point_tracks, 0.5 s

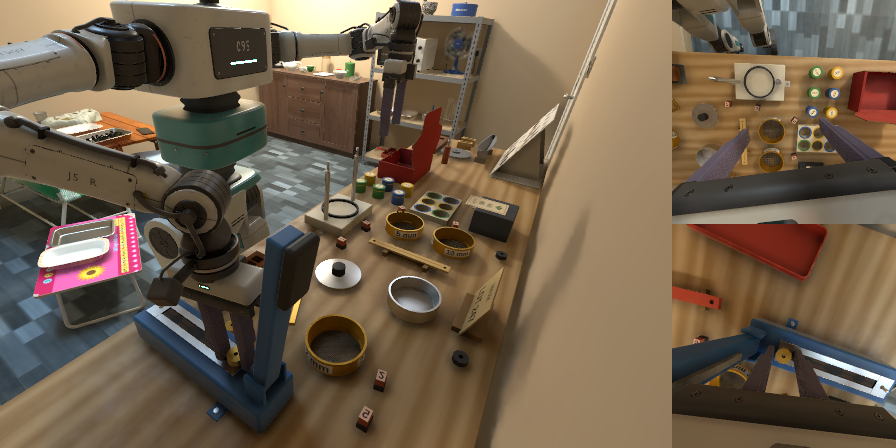R -154 199 506, 1 87 49, -92 -18 34, 37. L 152 -277 922, -5 85 52, 38 -47 80, 128. Base. Camera 524, 5 -85 -52
0: (220.2, 293.0, 0.447)
1: (249.8, 358.9, 0.496)
2: (219.4, 347.4, 0.515)
10: (395.9, 77.5, 0.859)
11: (395.6, 118.4, 0.981)
12: (382.5, 130.3, 0.862)
base: (0.000, 0.000, 0.000)

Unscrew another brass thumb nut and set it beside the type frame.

0: (221.3, 292.7, 0.447)
1: (231.2, 369.0, 0.481)
2: (238.0, 338.3, 0.531)
